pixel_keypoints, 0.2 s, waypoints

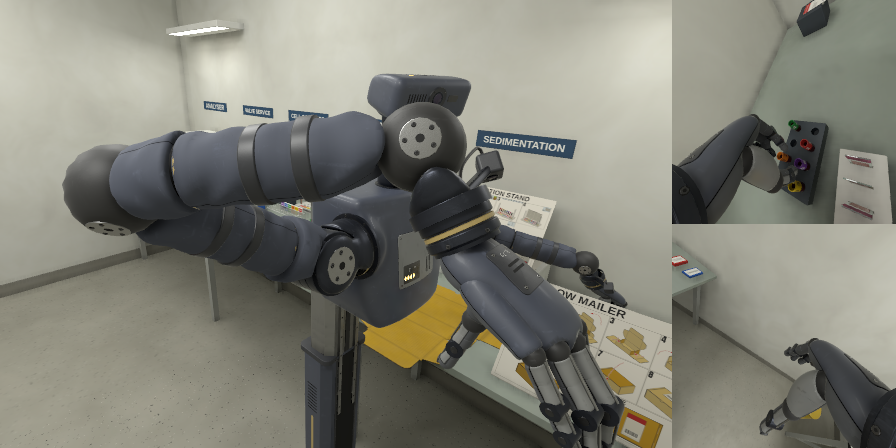R 149 144 318, -2 93 36, 71 27 -66, 96, tips 15 -12 123, 21 106 124, 4 106 125, -13 107 122, -28 104 102. L 852 310 1174, -2 93 36, -100 -4 6, 14, tips 16 -26 124, 15 -67 126, 6 -44 74, -10 -40 66, -21 -39 60. Base. Camera 777, 2 -93 -36

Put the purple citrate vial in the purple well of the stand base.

R702562500 L776599502762648501770649502t500500500i500501500m500500500r500500500l500500500 B500500500
